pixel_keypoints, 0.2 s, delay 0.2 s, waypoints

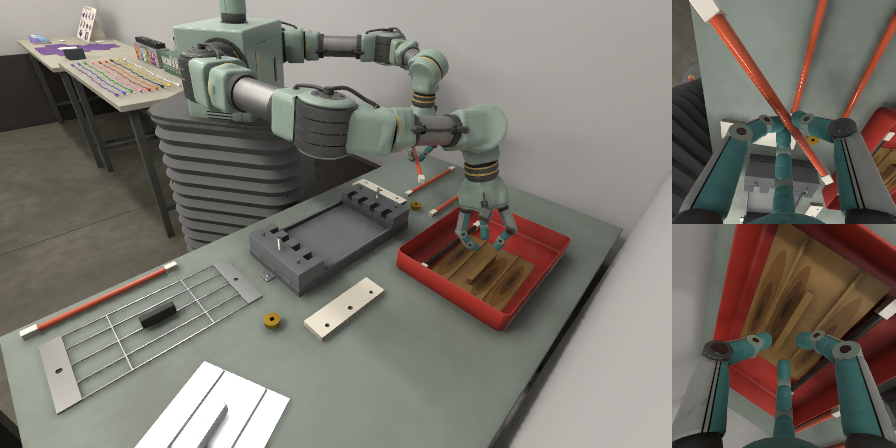R 313 35 726, 25 85 47, -66 -21 72, 33, tips 0 -25 147, 21 12 146, -21 12 147. L 228 -197 1014, -3 82 58, 100 7 -5, 5, tips 0 18 146, 5 -4 145, -6 -4 145. Base. Camera 525, 3 -81 -58

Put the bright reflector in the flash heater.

R646441492663524489636514496t500500500i500500500m500500499 L584333495580395496574394496t500483492i483512487m516510489 B500500501
